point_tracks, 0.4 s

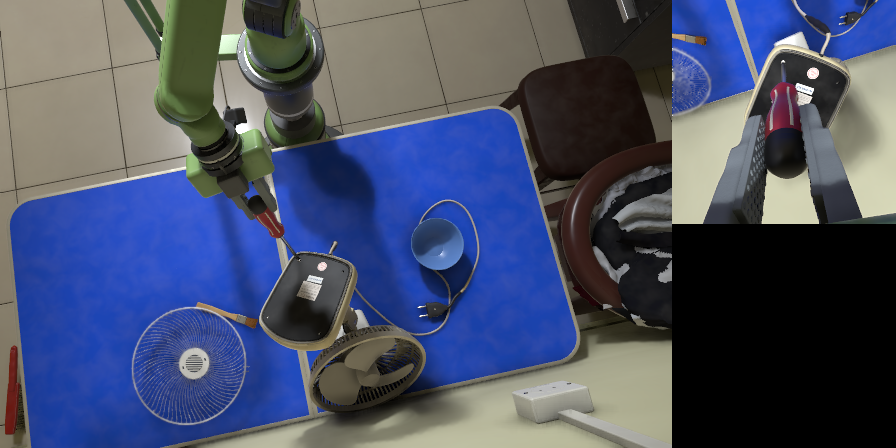R -111 -19 827, 31 56 77, 93 -34 -12, 24. Camera 1193, 0 -19 -98
0: (227.0, 159.5, 0.735)
1: (249.8, 215.3, 0.830)
2: (276.0, 205.6, 0.824)

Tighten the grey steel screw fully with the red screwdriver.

0: (226.1, 157.3, 0.734)
1: (256.4, 211.9, 0.826)
2: (267.8, 205.7, 0.826)
